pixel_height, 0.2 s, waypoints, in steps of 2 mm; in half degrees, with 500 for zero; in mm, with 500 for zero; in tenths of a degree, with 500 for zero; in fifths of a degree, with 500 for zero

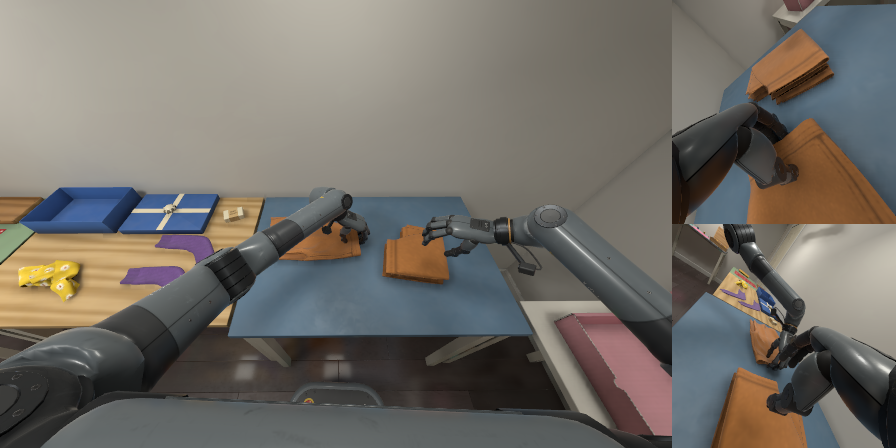R 279 507 347, -34 93 15, -84 -37 39, 54, tips 16 12 123, 27 82 125, 6 82 124, -16 83 121. L 62 663 481, -4 100 0, -100 -4 -8, 37, tips 16 -20 123, 26 -73 125, 6 -74 124, -15 -72 121. Base. Head 2 50. Camera 1461, 0 77 64, 100 0 0

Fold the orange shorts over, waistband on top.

R437245477500500500501t500500500i500500500m500500500r500500500 L351239398499500500494t500497500i500504500m500505500r500504500 B500500500
